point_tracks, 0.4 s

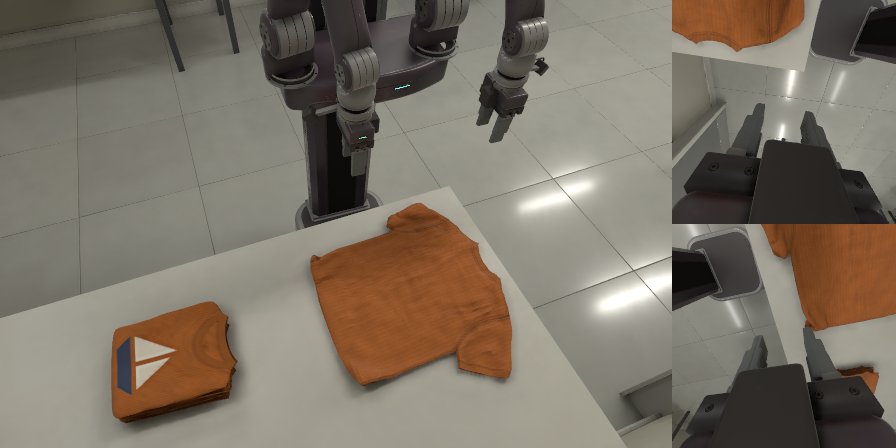R 38 -138 917, 1 59 81, 29 78 -56, 49. L 353 -219 975, 0 58 82, -30 -78 55, 50. Base. Camera 1732, 0 -58 -82
0: (354.3, 115.0, 0.819)
1: (347.6, 148.2, 0.936)
2: (357.7, 170.4, 0.897)
10: (505.9, 83.1, 0.878)
11: (481.4, 117.7, 0.995)
12: (496.7, 137.5, 0.956)
base: (0.000, 0.000, 0.000)

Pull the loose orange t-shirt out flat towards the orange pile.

0: (353.0, 115.7, 0.819)
1: (346.6, 148.8, 0.936)
2: (356.6, 171.0, 0.897)
10: (504.9, 83.3, 0.877)
11: (480.6, 118.0, 0.994)
12: (495.8, 137.8, 0.955)
base: (0.026, -0.097, -0.001)
